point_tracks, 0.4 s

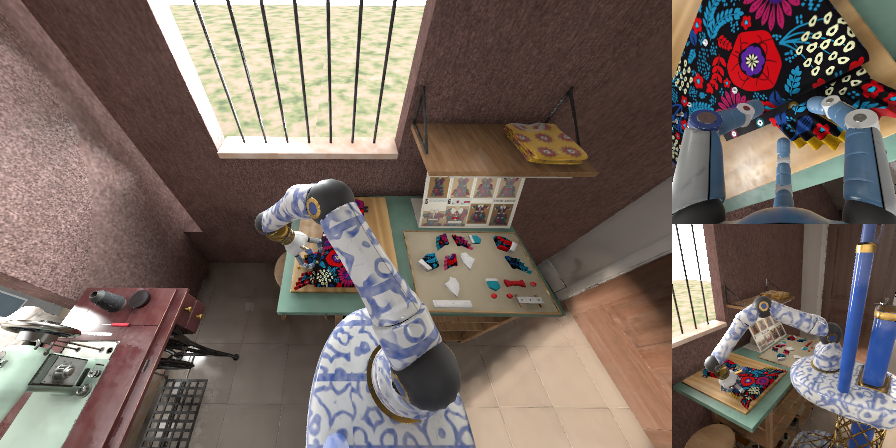R -89 121 878, 50 49 71, -81 56 18, 58, tips 0 -35 146, 34 18 147, -32 18 146. Base. Head 0 52. Camera 829, 0 -62 -78
0: (292.9, 240.5, 0.792)
1: (320.1, 248.6, 0.871)
2: (304.4, 259.1, 0.885)
3: (0.000, -0.035, 0.146)
4: (0.034, 0.018, 0.147)
5: (-0.032, 0.018, 0.146)
base: (0.000, 0.000, 0.000)
head: (0.002, 0.900)

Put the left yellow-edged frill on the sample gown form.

0: (294.5, 242.4, 0.802)
1: (321.4, 251.0, 0.878)
2: (306.5, 260.4, 0.894)
4: (0.031, 0.018, 0.146)
5: (-0.029, 0.017, 0.146)
head: (0.003, 0.900)
